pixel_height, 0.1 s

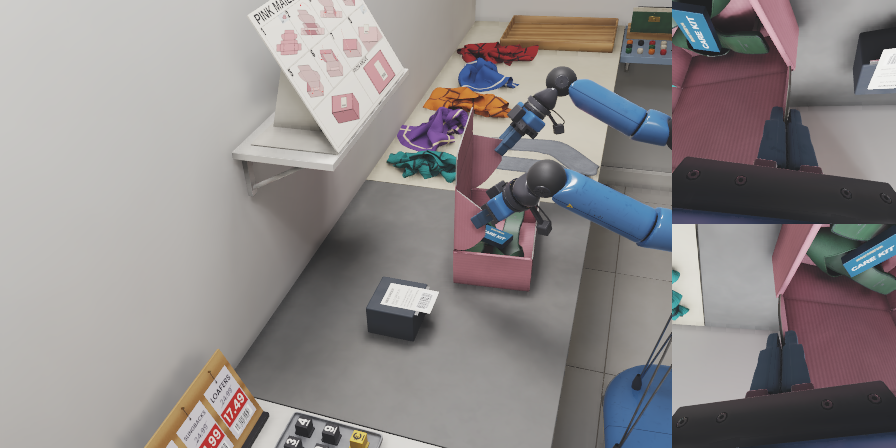R 354 869 1594, -68 73 -11, 18 2 -98, 6. L 244 869 1269, -47 73 50, -74 -2 -67, 6. Base. Camera 1076, -5 56 83, 100 9 0

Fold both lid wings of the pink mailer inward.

R500150205500518501494 L482218204500483500494 B500500500
